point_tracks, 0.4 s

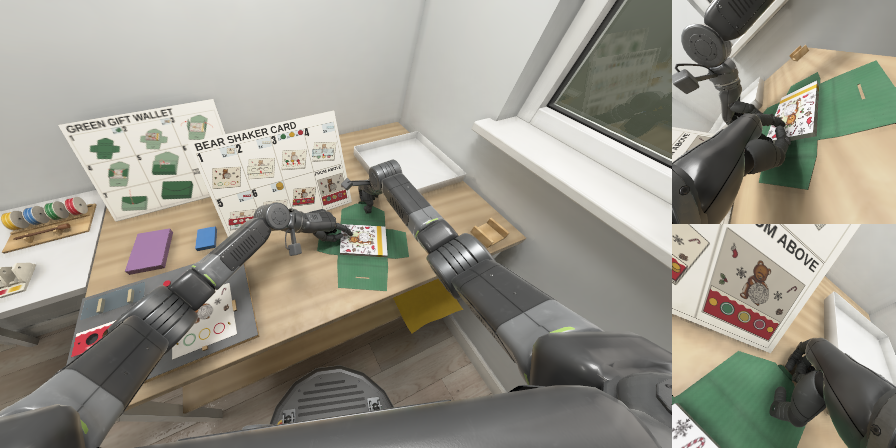R 101 -61 862, 2 71 70, -19 -69 70, 15, tips 18 26 107, 17 68 107, 6 44 74, -10 40 66, -21 39 59. L -16 49 764, 23 53 82, -89 46 -5, 0, tips 32 -78 95, 29 -110 122, 5 -40 64, -10 -37 58, -22 -37 54. Base. Head -7 50. Camera 1429, 0 -63 -78
0: (366.0, 177.0, 0.777)
1: (365.0, 209.0, 0.849)
2: (362.3, 202.7, 0.874)
3: (0.018, 0.026, 0.107)
4: (0.017, 0.068, 0.107)
5: (0.006, 0.044, 0.074)
6: (-0.010, 0.040, 0.066)
7: (-0.021, 0.039, 0.059)
10: (319.1, 217.7, 0.666)
11: (327.2, 240.2, 0.763)
12: (332.8, 237.2, 0.764)
13: (0.032, -0.078, 0.095)
14: (0.029, -0.110, 0.122)
15: (0.005, -0.040, 0.064)
16: (-0.010, -0.037, 0.058)
17: (-0.022, -0.037, 0.054)
base: (0.000, 0.000, 0.000)
head: (-0.115, 0.879)

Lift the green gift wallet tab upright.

0: (365.8, 180.4, 0.773)
1: (365.1, 212.4, 0.844)
2: (362.4, 206.0, 0.869)
3: (0.017, 0.026, 0.106)
4: (0.017, 0.067, 0.108)
7: (-0.021, 0.040, 0.059)
10: (319.7, 219.9, 0.673)
11: (326.2, 242.5, 0.770)
12: (331.9, 239.6, 0.772)
14: (0.027, -0.097, 0.126)
16: (-0.010, -0.038, 0.058)
